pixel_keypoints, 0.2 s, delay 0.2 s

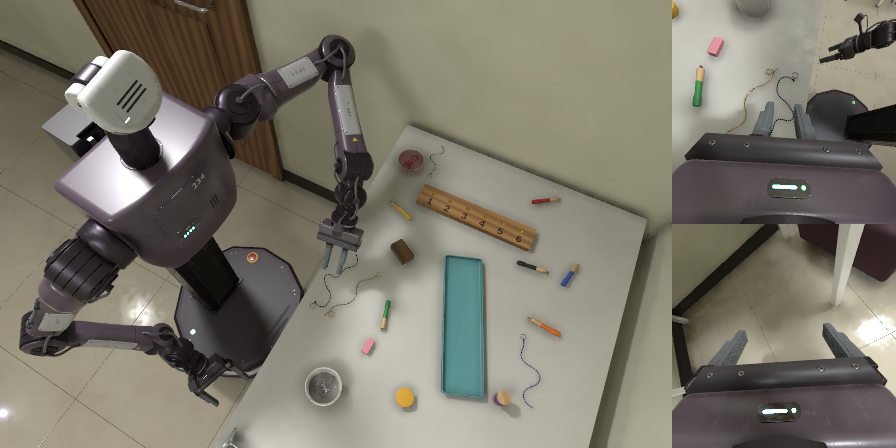R -325 506 1347, 58 67 46, -76 65 0, 110. L -9 114 1181, -22 90 38, -93 -31 20, 28. Base. Camera 1954, -2 -46 -89

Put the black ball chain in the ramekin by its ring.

R366714500410724500378765500 L500538472474584481489600476 B500500500
